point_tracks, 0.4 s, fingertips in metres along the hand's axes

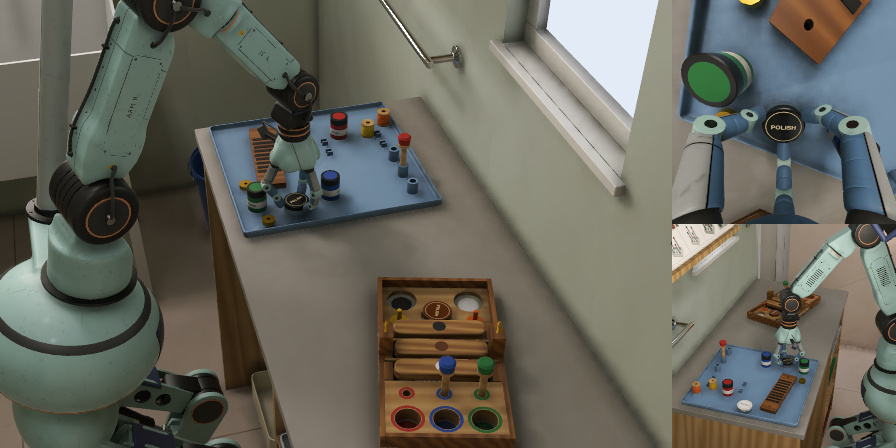R -77 -49 1952, 0 79 62, 97 -16 20, 45, tips 0 -31 146, 26 15 146, -26 15 146. Base. Camera 1189, 0 -79 -61
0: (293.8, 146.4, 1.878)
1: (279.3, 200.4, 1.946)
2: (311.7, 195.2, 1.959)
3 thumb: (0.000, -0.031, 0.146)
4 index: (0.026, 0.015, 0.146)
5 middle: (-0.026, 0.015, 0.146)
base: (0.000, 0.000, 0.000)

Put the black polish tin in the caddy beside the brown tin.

0: (305.0, 138.0, 1.828)
1: (293.2, 192.1, 1.900)
2: (319.5, 190.0, 1.905)
3 thumb: (0.000, -0.024, 0.144)
4 index: (0.016, 0.010, 0.143)
5 middle: (-0.018, 0.010, 0.143)
